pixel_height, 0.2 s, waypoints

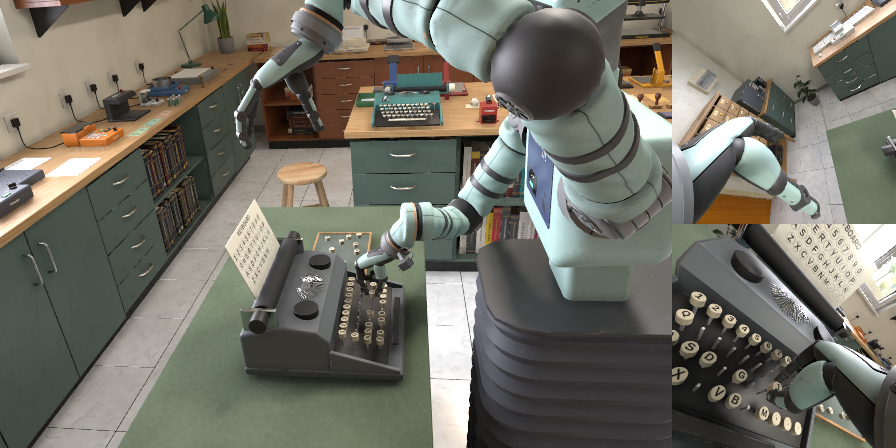R 32 658 949, 0 100 0, -92 0 38, 4, tips 13 26 104, 14 49 105, 5 37 57. L -83 202 662, 0 100 0, 92 0 39, 81, tips 13 10 103, 18 -89 104, 3 -90 105. Base. Camera 746, -3 46 89, 100 7 0

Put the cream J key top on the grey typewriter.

R370291086500500500496t501506498i500495498m500500500 L282130544500500500500 B500500500
